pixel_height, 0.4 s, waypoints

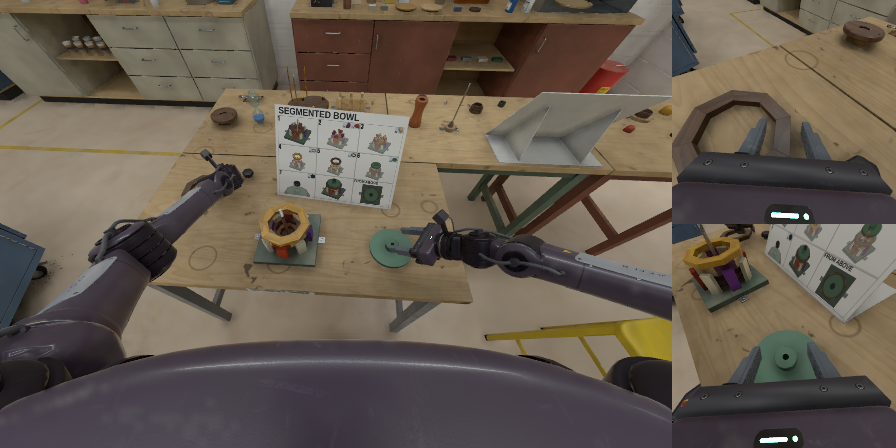R 185 570 327, -63 62 47, 60 0 80, 66. L -451 616 624, -58 57 58, 70 0 71, 49. Base. Head 0 56. Camera 642, 0 83 56, 100 0 0

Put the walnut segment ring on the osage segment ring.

R398239073 L218179018500500500461 B500500500 E499500
